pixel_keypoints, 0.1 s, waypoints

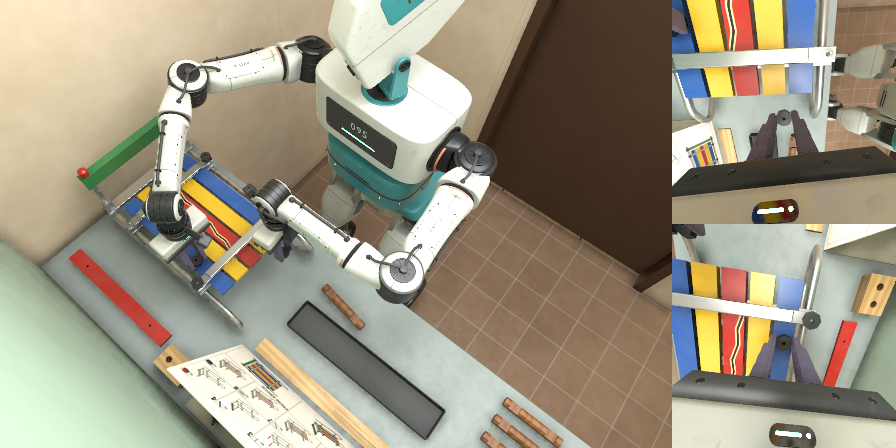R -348 89 1211, -1 47 88, -64 68 -37, 29. L -131 68 1227, -1 47 88, 56 -73 40, 28. Base. Camera 1255, 2 -47 -88

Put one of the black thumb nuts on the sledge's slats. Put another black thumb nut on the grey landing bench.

R347520500365544498354560501 L445523539454545534445562537 B500500500
